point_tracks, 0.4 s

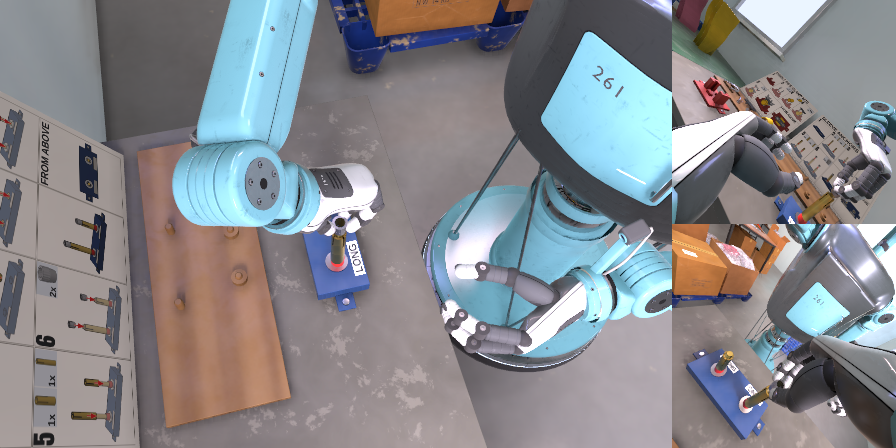R 3 -1 655, -1 42 91, 90 -39 19, 9, tips 15 35 124, 24 59 125, 7 60 125. L 139 76 636, -93 -35 15, 38 -82 43, 31, tips 15 -23 124, 21 -70 125, 4 -70 125. Base. Camera 720, 3 -45 -89
0: (338.6, 168.6, 0.546)
1: (326.1, 226.8, 0.652)
2: (348.7, 217.1, 0.658)
3: (0.015, 0.035, 0.124)
4: (0.024, 0.059, 0.125)
5: (0.007, 0.060, 0.125)
10: (565.7, 331.3, 0.618)
11: (466.0, 271.1, 0.648)
12: (452.9, 311.2, 0.625)
13: (0.015, -0.023, 0.124)
14: (0.021, -0.070, 0.125)
15: (0.004, -0.070, 0.125)
base: (0.000, 0.000, 0.000)

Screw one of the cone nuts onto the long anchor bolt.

0: (338.3, 162.0, 0.550)
1: (329.8, 216.4, 0.658)
2: (345.1, 223.8, 0.654)
3: (0.017, 0.045, 0.121)
4: (0.023, 0.053, 0.123)
5: (0.006, 0.055, 0.123)
10: (565.5, 331.1, 0.618)
11: (465.9, 270.9, 0.648)
12: (452.8, 311.1, 0.625)
13: (0.015, -0.024, 0.124)
14: (0.021, -0.069, 0.126)
